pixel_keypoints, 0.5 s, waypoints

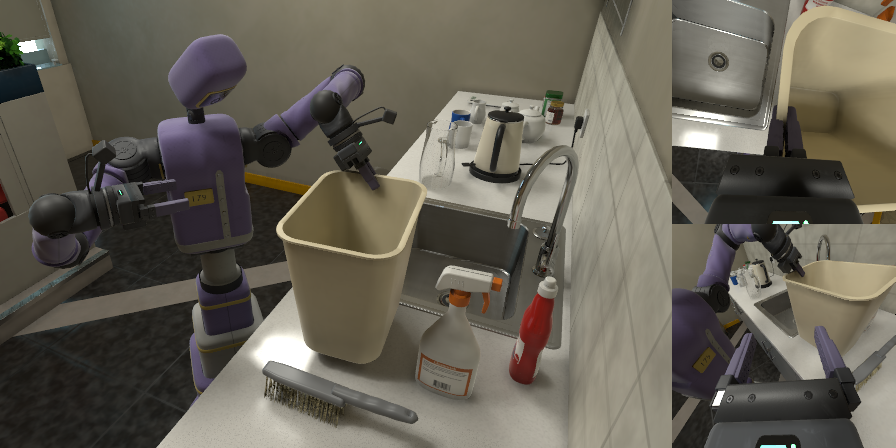R -273 -49 765, 85 -21 49, 53 47 -71, 68. L 78 -84 917, 55 82 18, -34 41 -85, 3. Camera 701, 0 -85 -52

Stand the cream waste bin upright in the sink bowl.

R263476501 L530337584558407587560404581
